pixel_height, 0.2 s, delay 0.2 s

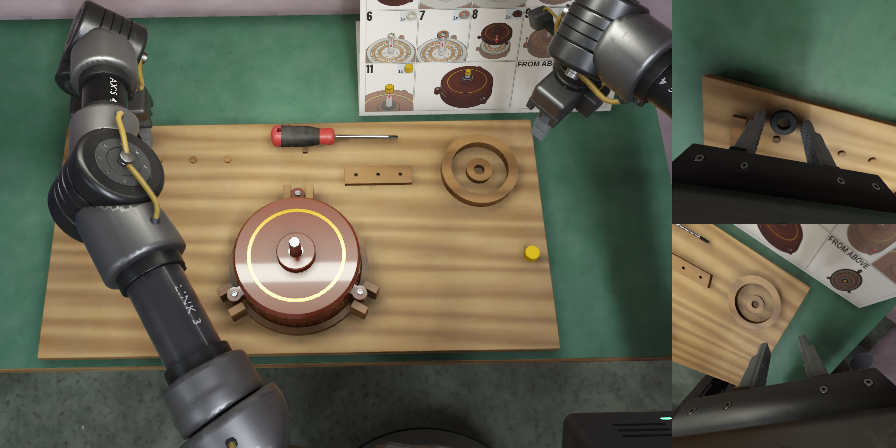R 300 910 515, 0 100 0, 73 0 69, 40. L -334 1054 562, 0 100 0, 100 0 6, 49. Base. Camera 1088, 0 93 37, 100 0 0

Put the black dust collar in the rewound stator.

L128139034500500500475 B500500500
